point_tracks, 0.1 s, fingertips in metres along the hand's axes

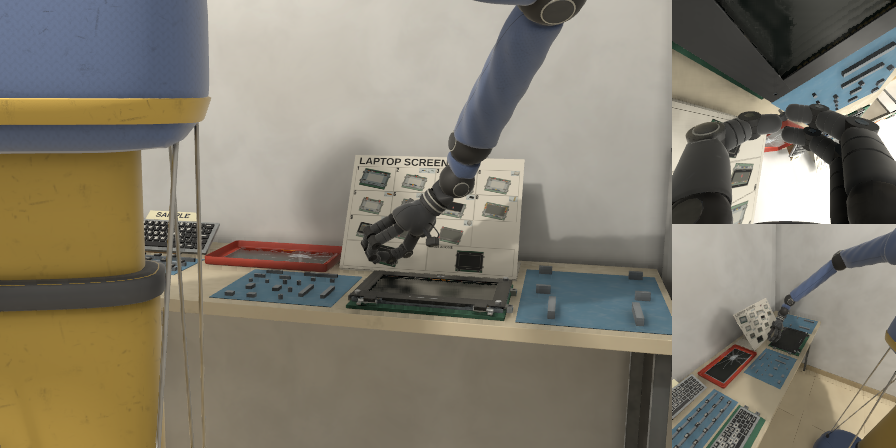R 87 77 1807, -66 65 38, -66 -26 -70, 1, tips 0 -14 158, 15 11 160, -15 8 159. Base. Camera 442, 0 -98 -18
0: (409.7, 222.5, 1.762)
1: (375.9, 257.7, 1.814)
2: (370.1, 255.5, 1.799)
3 thumb: (0.000, -0.014, 0.158)
4 index: (0.015, 0.011, 0.160)
5 middle: (-0.015, 0.008, 0.159)
base: (0.000, 0.000, 0.000)

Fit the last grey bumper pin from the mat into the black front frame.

0: (409.1, 226.4, 1.762)
1: (375.2, 261.4, 1.814)
2: (369.7, 259.3, 1.800)
4 index: (0.015, 0.008, 0.159)
base: (0.000, 0.000, 0.001)
